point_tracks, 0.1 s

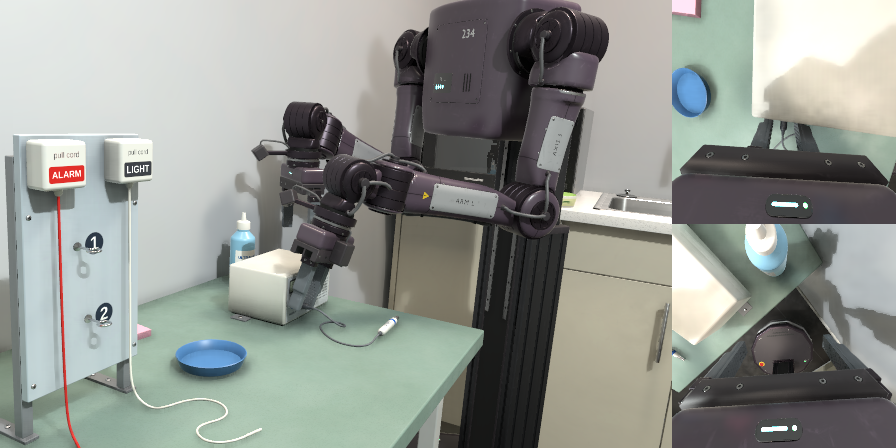R -73 6 1164, -7 98 19, -46 -20 87, 110. L -53 122 935, -36 93 7, 43 10 90, 30. Camera 1140, 7 -98 -19
0: (301.6, 165.3, 1.142)
1: (312.1, 233.2, 1.108)
2: (285.4, 219.7, 1.221)
10: (328.5, 229.7, 0.927)
11: (308.9, 300.1, 0.957)
12: (293.8, 300.6, 0.913)

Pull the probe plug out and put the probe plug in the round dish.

0: (301.6, 165.5, 1.142)
1: (312.0, 233.3, 1.108)
2: (285.4, 219.8, 1.221)
10: (328.4, 230.1, 0.927)
11: (304.4, 300.6, 0.944)
12: (298.3, 300.8, 0.926)
